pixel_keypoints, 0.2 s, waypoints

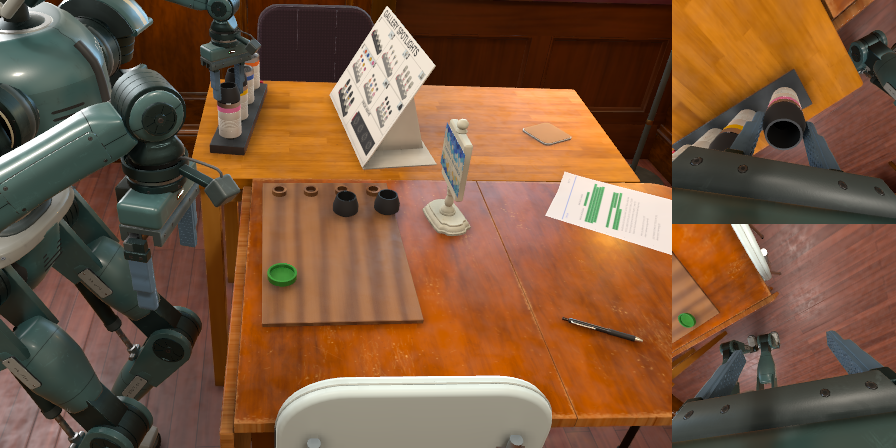R -199 50 806, -4 81 58, -20 56 -80, 110. L -258 -318 1621, -4 81 59, -74 37 -56, 53. Base. Camera 838, 5 -81 -58

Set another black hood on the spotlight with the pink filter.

R322433500 L389229500382306502403296499 B500500500
